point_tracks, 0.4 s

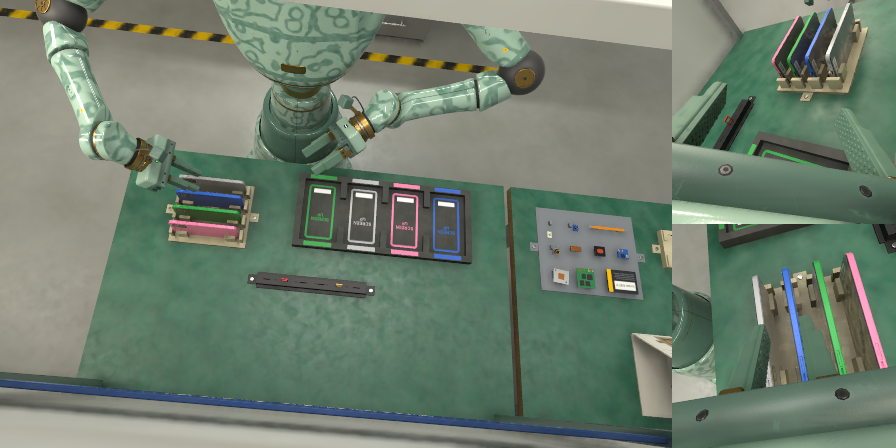R -327 -102 1074, 65 31 70, -8 94 -35, 28. L -54 -149 1081, -84 54 7, -25 -50 83, 98. Base. Camera 1131, 8 -34 -94
0: (144.8, 157.8, 0.990)
1: (195.2, 169.7, 1.082)
2: (191.4, 188.5, 1.065)
10: (354.9, 130.2, 1.072)
11: (306.5, 149.8, 1.130)
12: (317.2, 169.3, 1.032)
base: (0.000, 0.000, 0.000)

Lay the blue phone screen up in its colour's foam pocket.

0: (144.3, 159.2, 0.995)
1: (194.5, 171.0, 1.086)
2: (190.7, 189.7, 1.070)
10: (354.7, 130.4, 1.072)
11: (306.3, 149.8, 1.130)
12: (317.0, 169.4, 1.032)
